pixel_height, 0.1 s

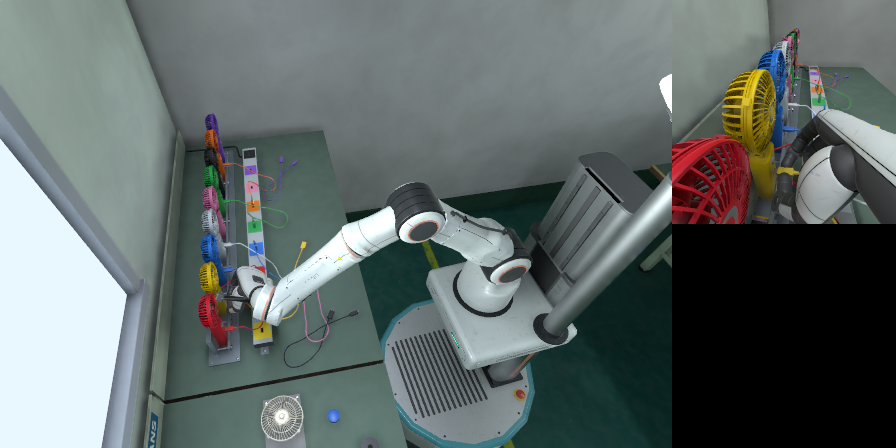R -329 1073 596, -57 82 -3, -3 1 100, 0, tips 23 54 154, 26 81 157, 9 65 89, -14 61 79, -32 59 72. Base. Camera 1137, -1 77 64, 100 1 0

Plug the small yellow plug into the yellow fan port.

R228299064500500501500t503516492i503484491m500500500r500500499l501500500 B500500500
